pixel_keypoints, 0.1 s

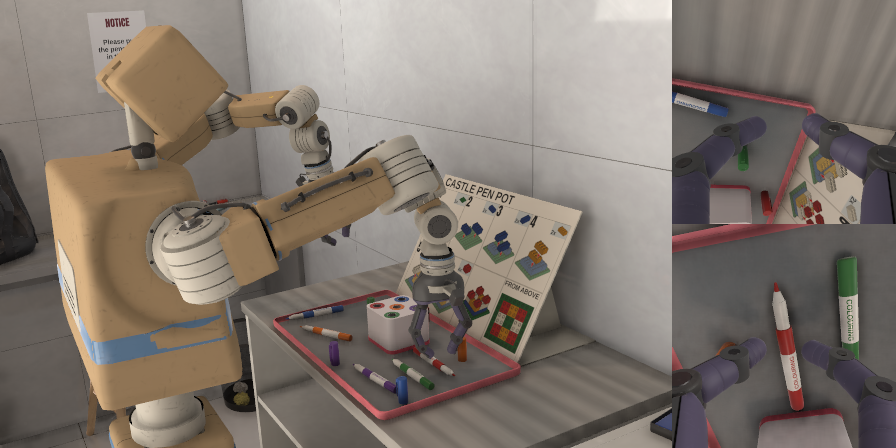R 186 221 1326, 7 96 27, -97 14 -22, 25, tips 0 -21 146, 0 21 146. L 6 25 1666, 26 90 36, 67 -44 60, 25, tips 0 21 146, 0 -20 146. Base. Camera 1439, -7 -96 -27

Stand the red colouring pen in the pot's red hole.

R600607504614697504592704504t500500500i500500500 L487442500t500500500i500500500 B500500500
